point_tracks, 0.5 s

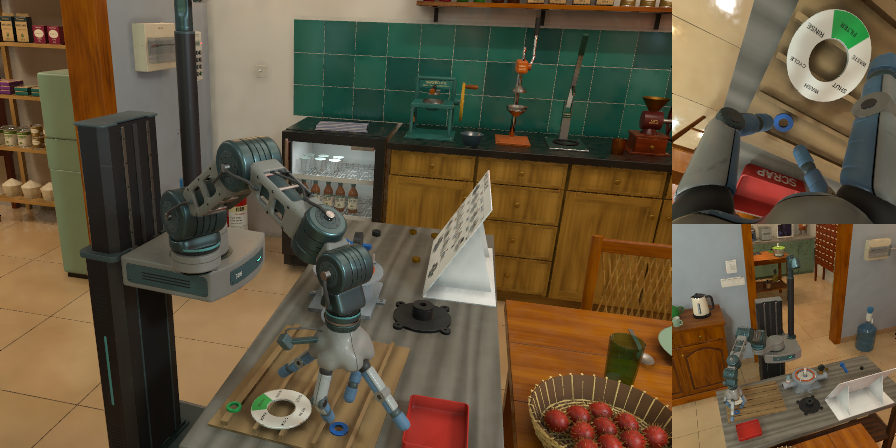R 6 317 1021, -3 94 34, 55 -27 79, 44, tips 0 -32 158, 125 0 138, 0 32 157, -125 0 138. Base. Camera 705, 3 -94 -34
0: (340.7, 343.4, 0.979)
1: (328.2, 412.0, 0.995)
2: (348.2, 393.2, 1.046)
3: (0.000, -0.032, 0.158)
4: (0.125, 0.000, 0.138)
5: (0.000, 0.032, 0.157)
6: (-0.125, 0.000, 0.138)
base: (0.000, 0.000, 0.000)

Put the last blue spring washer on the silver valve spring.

0: (340.9, 345.8, 0.979)
1: (328.5, 414.7, 0.994)
2: (348.7, 395.8, 1.045)
4: (0.124, 0.000, 0.138)
5: (0.000, 0.032, 0.158)
6: (-0.124, 0.000, 0.138)
